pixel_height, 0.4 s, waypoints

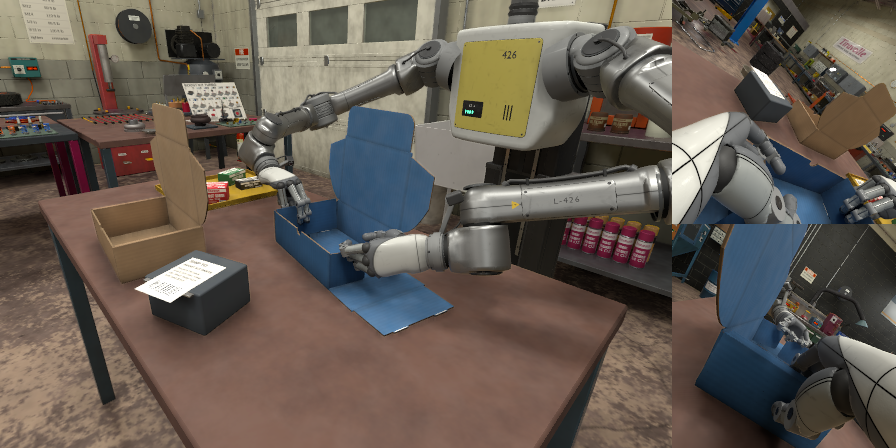R -89 343 863, 28 90 -33, 47 -43 -77, 11, tips 19 52 131, 25 79 135, 7 78 135, -11 46 59. L 41 306 665, -50 21 84, 84 -11 53, 14, tips 16 -30 122, 18 -72 124, 6 -47 80, -11 -43 71. Base. Camera 383, 0 38 93, 100 -1 0

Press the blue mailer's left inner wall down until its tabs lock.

R298223030512500506489t499500500i500497500m500497499r499500502 L356242072502500498501t500500500i496501499m500500500r500500500 B500500500
